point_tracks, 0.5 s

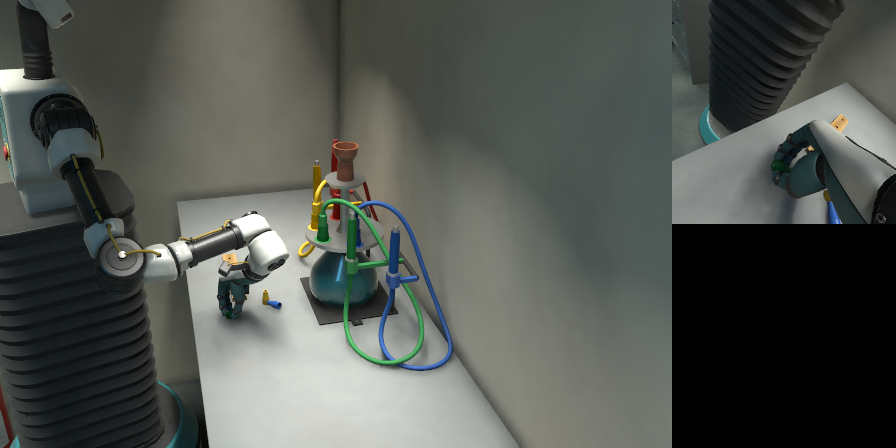R -252 210 1604, -12 93 35, -67 -34 66, 11, tips 14 32 124, 24 58 126, 6 59 125, -9 40 63, -20 39 57. Base. Camera 922, 1 -90 -44
0: (233.3, 265.4, 1.562)
1: (233.7, 313.5, 1.594)
2: (226.4, 308.0, 1.615)
3: (0.014, 0.032, 0.124)
4: (0.024, 0.058, 0.126)
5: (0.006, 0.059, 0.125)
6: (-0.009, 0.040, 0.063)
7: (-0.020, 0.039, 0.057)
base: (0.000, 0.000, 0.000)

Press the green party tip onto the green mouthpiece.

0: (232.0, 238.6, 1.531)
1: (231.1, 287.3, 1.566)
2: (226.3, 283.9, 1.580)
3: (0.016, 0.046, 0.120)
4: (0.022, 0.049, 0.123)
5: (0.006, 0.052, 0.122)
6: (-0.009, 0.040, 0.059)
7: (-0.020, 0.039, 0.053)
